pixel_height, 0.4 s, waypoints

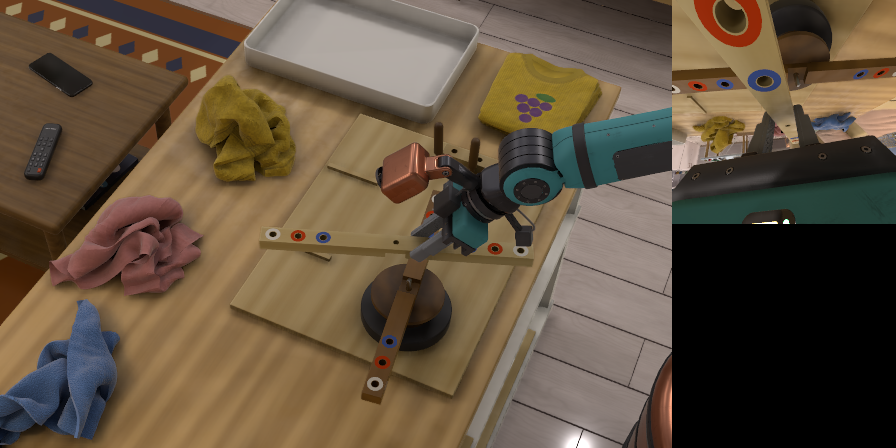R 144 1196 999, -60 80 5, -8 1 -100, 28. Camera 1348, 1 76 65, 100 -2 0

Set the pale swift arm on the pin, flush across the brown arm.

R433270134500525501472
